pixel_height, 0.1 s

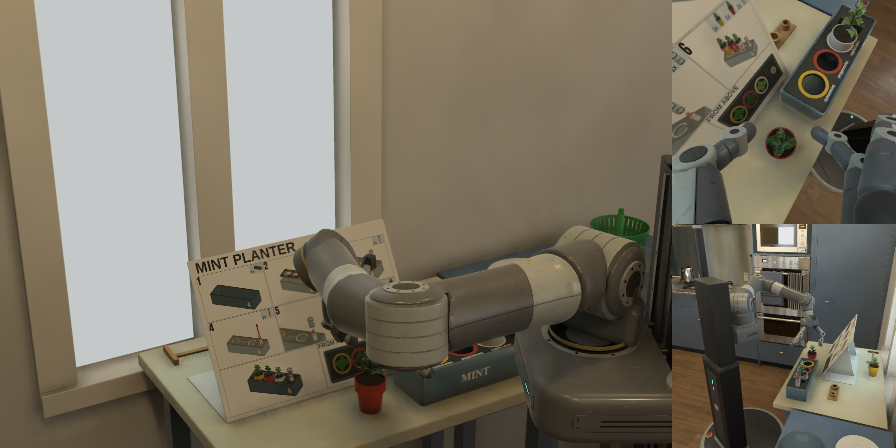R 58 928 1735, 30 81 50, 86 0 -51, 74, tips 0 -50 175, 30 121 161, 0 47 178, -30 123 159. Base. Camera 1060, 0 37 93, 100 1 0

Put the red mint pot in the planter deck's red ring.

R367348126499500500501t500500500i500504496m500500500r500502498 B500500500
